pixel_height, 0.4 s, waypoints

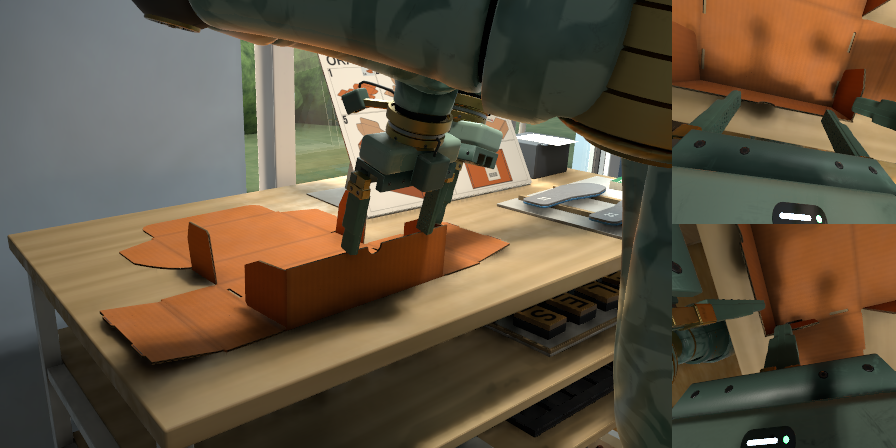R 128 240 794, -26 94 -21, -61 1 79, 0. L 64 238 709, -17 96 21, 78 0 62, 109. Base. Camera 322, 0 31 95, 100 0 0

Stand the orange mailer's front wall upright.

R422194101506500492540 L388240072497500501501 B500500500
